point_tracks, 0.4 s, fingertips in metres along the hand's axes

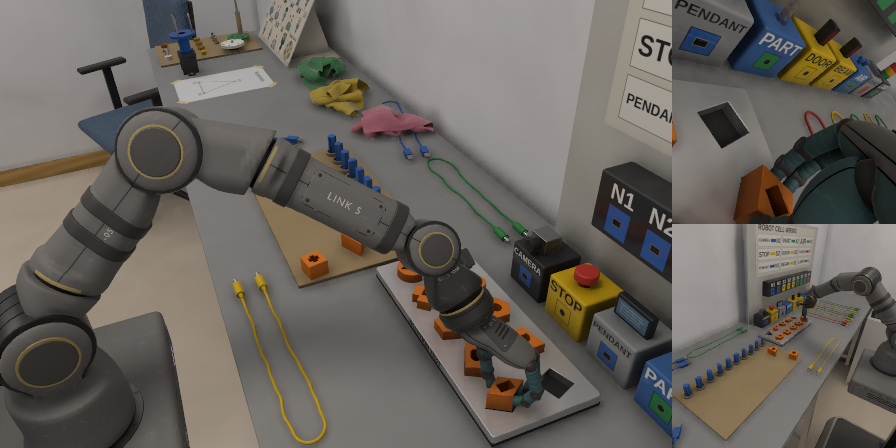R 214 206 714, 9 83 56, 79 28 -54, 23, tips 13 20 104, 20 56 105, 6 56 105. Base. Camera 635, -7 -82 -56
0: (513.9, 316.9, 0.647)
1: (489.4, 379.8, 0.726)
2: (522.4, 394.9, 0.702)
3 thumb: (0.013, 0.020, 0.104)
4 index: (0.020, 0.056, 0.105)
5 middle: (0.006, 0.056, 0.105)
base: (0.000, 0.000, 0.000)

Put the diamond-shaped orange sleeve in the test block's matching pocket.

0: (513.0, 323.7, 0.653)
1: (494.3, 387.9, 0.728)
2: (515.7, 397.8, 0.712)
3 thumb: (0.015, 0.041, 0.098)
4 index: (0.019, 0.044, 0.101)
5 middle: (0.005, 0.045, 0.100)
